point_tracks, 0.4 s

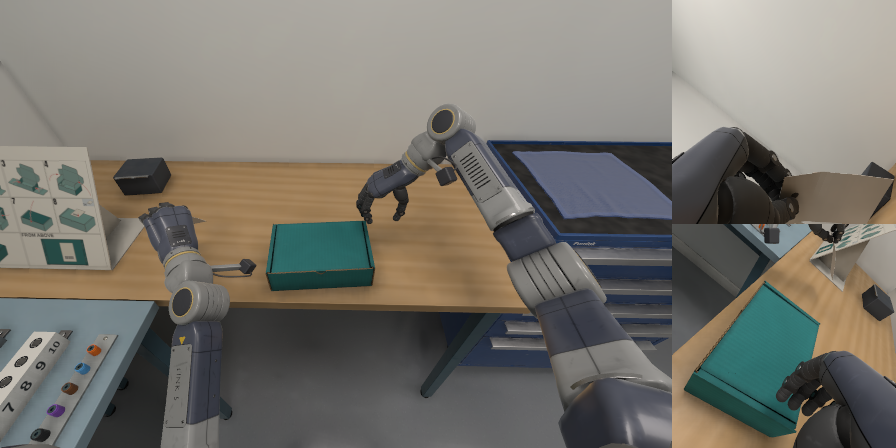R 109 -17 650, 5 71 70, -100 4 4, 47, tips 15 16 124, 21 77 125, 4 77 125, -12 79 122, -27 80 109. L -352 -4 591, -68 -8 73, 5 99 16, 0, tips 15 -43 124, 21 -54 125, 5 -53 125, -12 -50 122, -28 -52 109. Base. Camera 582, 0 -72 -70
0: (385.6, 172.8, 0.566)
1: (396.1, 215.3, 0.649)
2: (367.4, 216.4, 0.651)
3: (0.015, 0.016, 0.124)
4: (0.021, 0.077, 0.125)
5: (0.004, 0.077, 0.125)
6: (-0.012, 0.079, 0.122)
7: (-0.027, 0.080, 0.109)
10: (184.9, 226.4, 0.503)
11: (169.7, 225.7, 0.593)
12: (168.3, 216.4, 0.590)
13: (0.015, -0.043, 0.124)
14: (0.021, -0.054, 0.125)
15: (0.005, -0.053, 0.125)
16: (-0.012, -0.050, 0.122)
17: (-0.028, -0.052, 0.109)
base: (0.000, 0.000, 0.000)

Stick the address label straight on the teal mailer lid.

0: (384.9, 172.4, 0.572)
1: (395.5, 214.7, 0.655)
2: (366.9, 215.8, 0.657)
3: (0.015, 0.015, 0.124)
4: (0.021, 0.078, 0.125)
6: (-0.013, 0.079, 0.122)
7: (-0.027, 0.081, 0.109)
10: (186.4, 225.2, 0.509)
11: (171.0, 224.9, 0.599)
12: (169.7, 215.7, 0.596)
13: (0.015, -0.052, 0.121)
14: (0.021, -0.049, 0.123)
15: (0.005, -0.048, 0.122)
16: (-0.012, -0.051, 0.122)
base: (0.002, 0.001, -0.001)
